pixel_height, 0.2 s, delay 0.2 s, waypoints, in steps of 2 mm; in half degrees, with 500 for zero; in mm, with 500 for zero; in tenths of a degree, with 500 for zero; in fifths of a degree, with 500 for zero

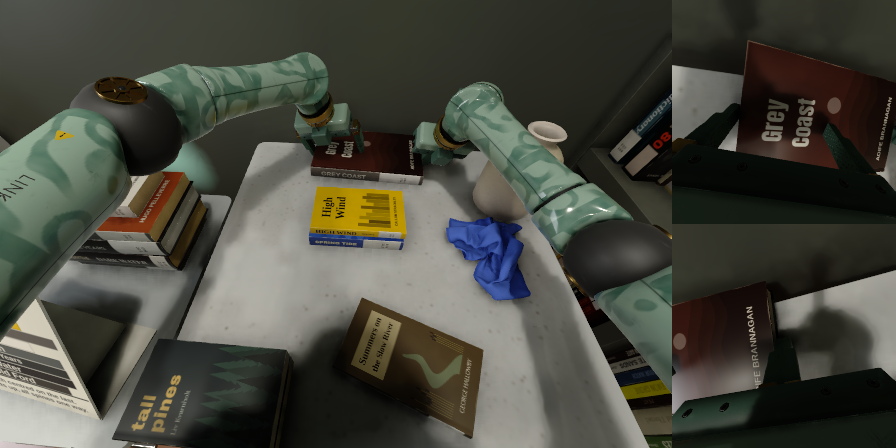R 212 422 531, -8 87 49, 99 12 -6, 0. L 1 407 555, 28 91 31, 95 -23 -20, 110. Base. Head 9 52. Camera 1188, 0 78 62, 100 0 0

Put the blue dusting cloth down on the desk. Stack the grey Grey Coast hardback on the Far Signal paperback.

R422157394500498503500 L339146402500503494500 B500500500 E497500
